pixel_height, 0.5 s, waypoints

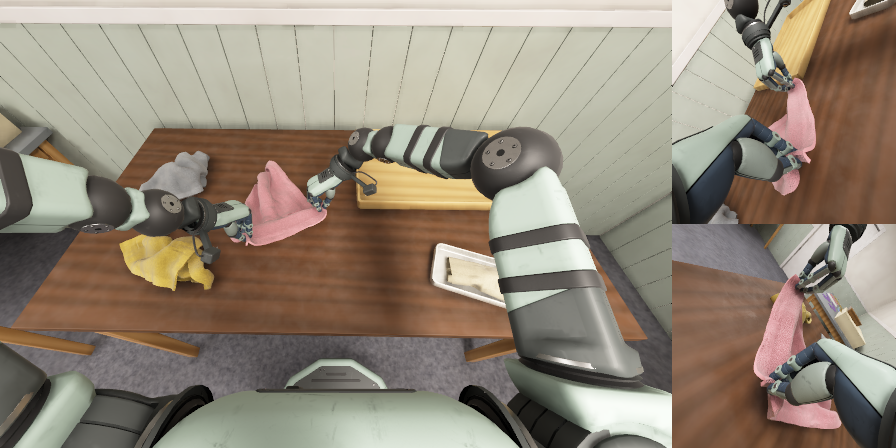R -39 513 411, -5 100 -1, -98 -5 -21, 0, tips 11 31 105, 18 43 106, 2 44 106, -11 38 102. L -201 468 295, 0 100 -1, -54 0 -84, 0, tips 14 -32 105, 18 -43 106, 2 -41 105, -11 -38 102. Base. Head 0 55. Camera 623, 0 82 57, 100 0 0

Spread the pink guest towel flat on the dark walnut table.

R321206111500500500500t506537479i497477488m502487493r500500500 L246233157500500501500t504466480i497523488m503510494r500500501 B498516499
